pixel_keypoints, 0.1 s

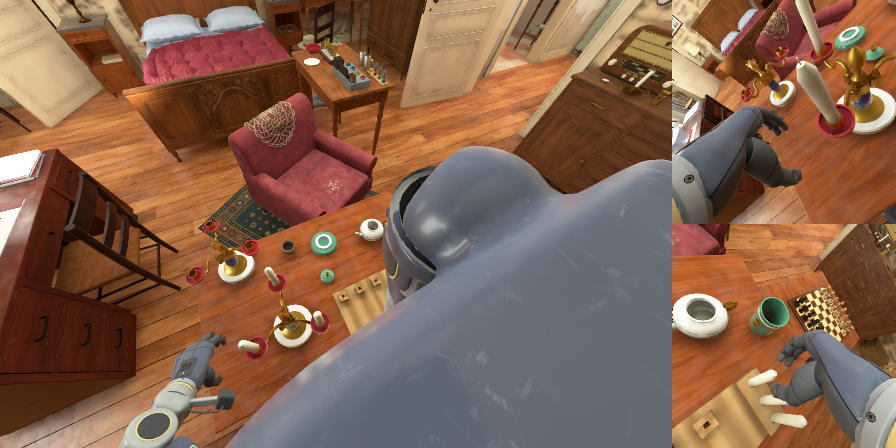R 264 81 791, -10 68 73, 64 -52 57, 34, tips 15 22 124, 24 72 125, 6 71 125, -10 40 66, -21 39 60. L -298 347 570, 0 54 84, 25 82 -52, 65, tips 15 -6 124, 24 -87 126, 6 -87 125, -10 -40 66, -22 -39 60. Base. Head -45 57. Camera 871, 0 -54 -84

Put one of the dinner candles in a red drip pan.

R585500508569542503576527511t500500500i500500501m500500500r500501500l501500500 L358699500382734496383672503t500500500i500500500m500500500r500500499l500500500 B500500500
